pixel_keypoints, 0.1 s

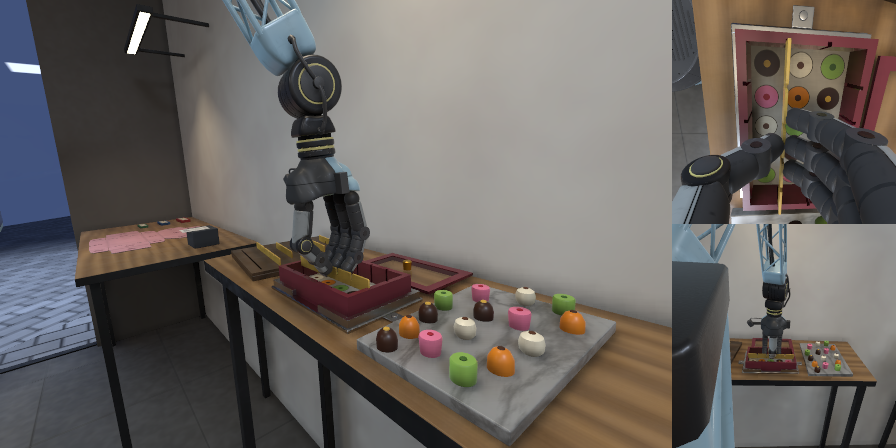R -9 64 567, 12 97 23, 80 -23 56, 0, tips 0 -12 175, 30 10 178, 0 10 178, -30 10 178. Camera 232, -6 -98 -18

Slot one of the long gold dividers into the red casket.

R485460503t500507497i500497499m500495498r500495498
